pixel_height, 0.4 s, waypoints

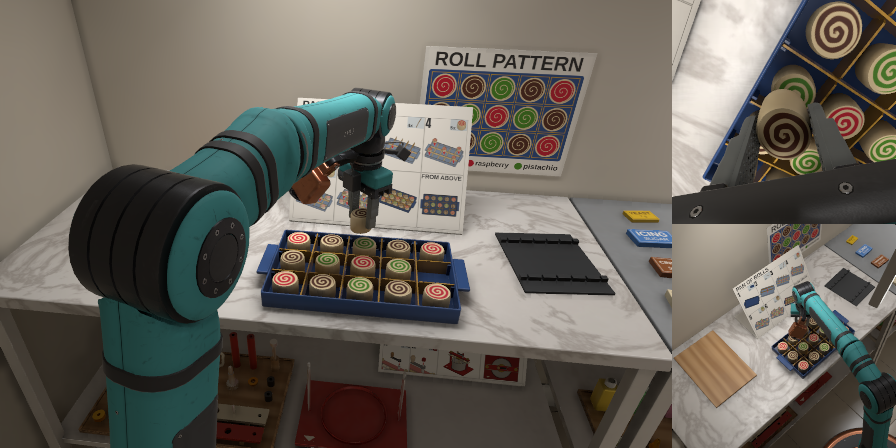R 65 497 845, -1 100 0, 62 0 -78, 42. Base. Camera 599, 1 52 85, 100 -2 0

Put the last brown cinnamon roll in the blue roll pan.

R435246091499500499498 B500500500
